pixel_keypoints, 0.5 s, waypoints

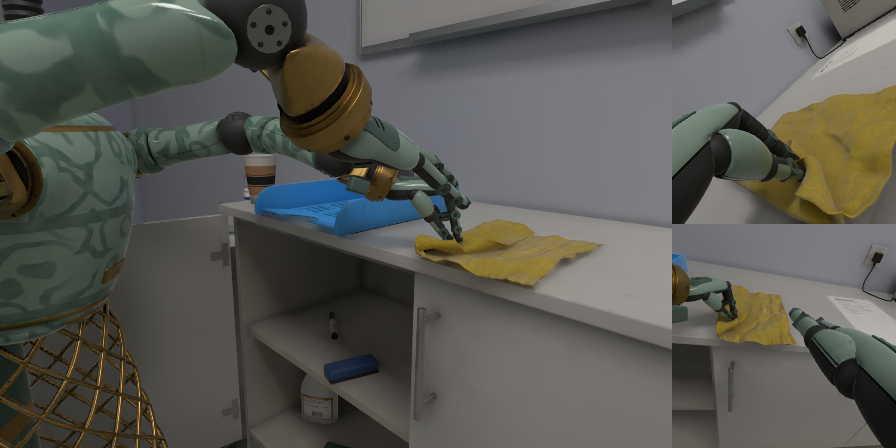R 31 -9 391, -10 70 70, 97 -9 22, 24, tips 47 87 63, 23 120 81, 4 127 88. L 165 18 609, 45 89 4, -89 45 -5, 0, tips 13 -34 106, 15 -46 106, 5 -37 54. Camera 508, -1 -98 -22

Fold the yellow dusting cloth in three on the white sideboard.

R557305499507487498556480500t500500500i500500500m500503496 L577408501605526500621515501t501480493i501520492m500499499
